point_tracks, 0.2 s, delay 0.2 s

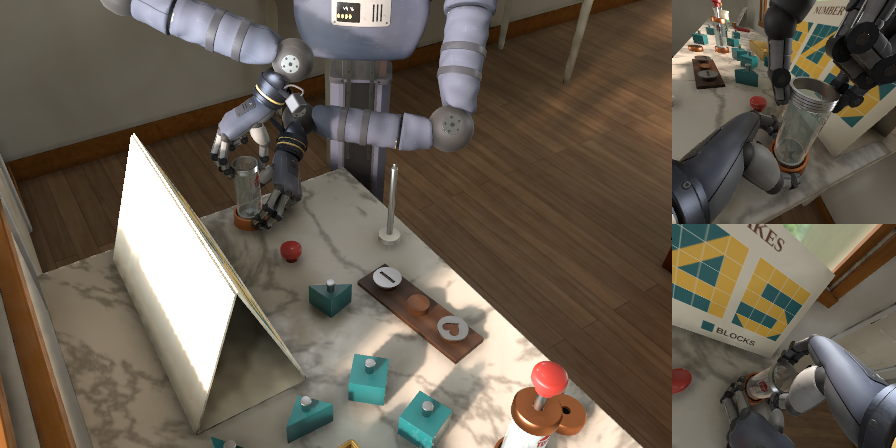R -171 -106 1132, 0 76 65, -96 18 -21, 43, tips 12 17 124, 24 74 126, 6 76 126, -11 43 56, -22 42 51. L -166 -24 1206, -65 74 17, -44 -55 71, 58, tips 14 -10 124, 24 -84 125, 6 -83 125, -10 -43 56, -22 -42 51. Base. Camera 787, 0 -76 -65
0: (237.5, 110.1, 1.054)
1: (260.4, 164.0, 1.139)
2: (227.2, 169.2, 1.125)
3: (0.012, 0.017, 0.124)
4: (0.024, 0.074, 0.126)
5: (0.006, 0.076, 0.126)
6: (-0.011, 0.043, 0.056)
7: (-0.022, 0.042, 0.051)
10: (290.4, 165.5, 1.186)
11: (245.5, 200.6, 1.234)
12: (258.8, 221.6, 1.178)
13: (0.014, -0.010, 0.124)
14: (0.024, -0.084, 0.125)
15: (0.006, -0.083, 0.125)
16: (-0.010, -0.043, 0.056)
17: (-0.022, -0.042, 0.051)
base: (0.000, 0.000, 0.000)

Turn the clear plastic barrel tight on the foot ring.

0: (237.5, 110.3, 1.054)
1: (256.7, 165.3, 1.136)
2: (230.9, 168.1, 1.128)
3: (0.022, 0.047, 0.116)
4: (0.022, 0.060, 0.122)
5: (0.005, 0.060, 0.121)
6: (-0.010, 0.043, 0.056)
10: (290.4, 165.7, 1.187)
11: (246.6, 202.8, 1.229)
12: (257.7, 219.8, 1.184)
13: (0.018, -0.040, 0.119)
14: (0.023, -0.070, 0.124)
15: (0.006, -0.067, 0.121)
16: (-0.010, -0.042, 0.056)
17: (-0.022, -0.042, 0.050)
